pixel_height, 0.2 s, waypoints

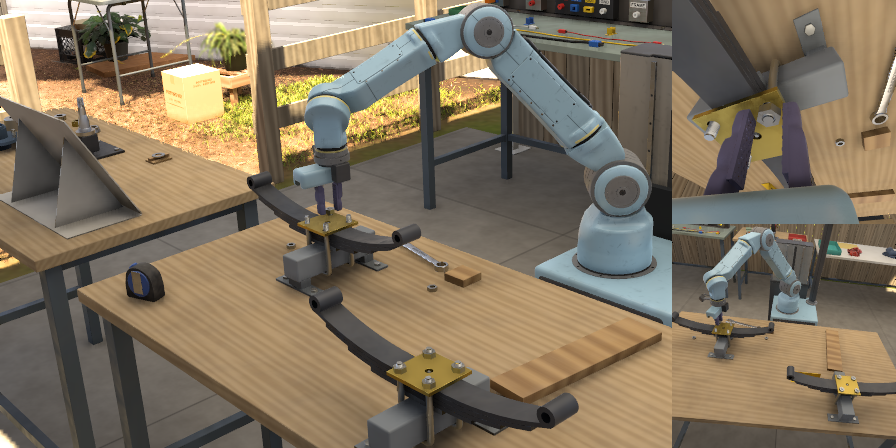R -50 696 1840, 0 100 0, 87 0 49, 25. Camera 824, -3 37 93, 100 7 0

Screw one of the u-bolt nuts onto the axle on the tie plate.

R332203128500455500500
